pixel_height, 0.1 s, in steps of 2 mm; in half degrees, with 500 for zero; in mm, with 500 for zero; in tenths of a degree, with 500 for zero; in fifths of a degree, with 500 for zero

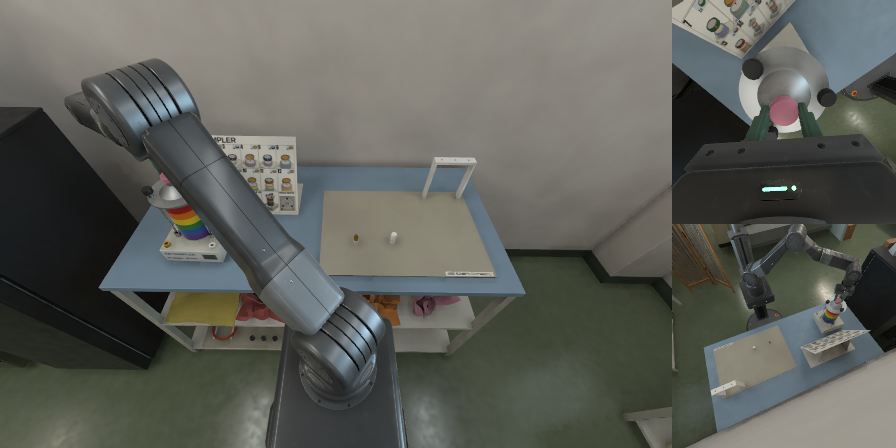R -488 503 619, 0 100 0, 81 0 -59, 40. Base. Head 1 49. Camera 1571, 0 76 65, 100 0 0

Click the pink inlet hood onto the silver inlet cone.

R166174534500500500514 E499500
